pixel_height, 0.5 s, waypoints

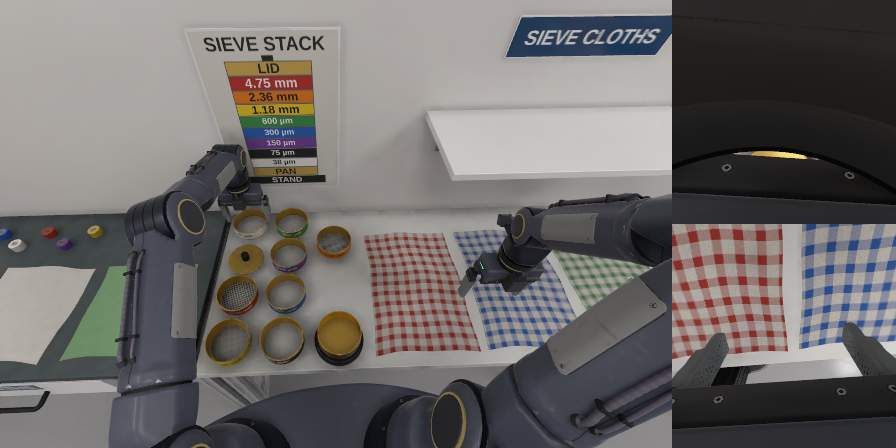R 347 619 320, 0 100 0, 100 0 3, 110. L -268 694 606, 0 100 0, 100 0 2, 110. Base. Head -6 50. Camera 751, 0 77 64, 100 0 0

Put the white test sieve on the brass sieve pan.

R488289133 L250222026
